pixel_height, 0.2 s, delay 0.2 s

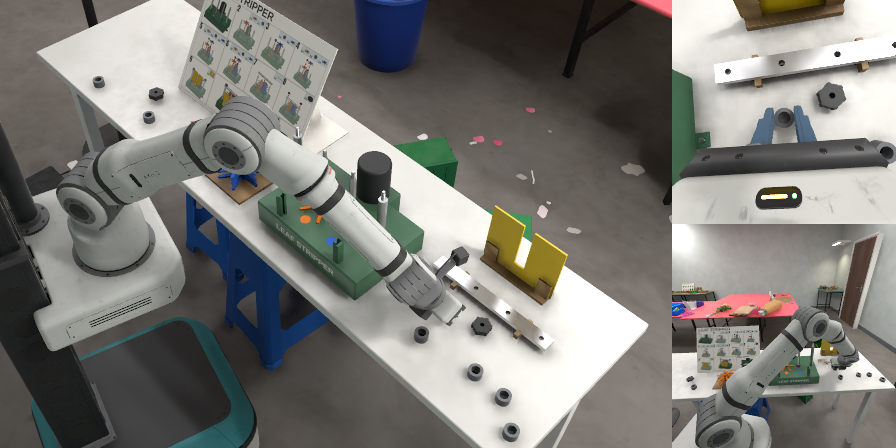R 229 1224 865, 42 84 35, 64 1 -77, 27. Base. Camera 1252, 1 75 66, 100 -1 0

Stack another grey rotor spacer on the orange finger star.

R451268104499495500491 B500500500
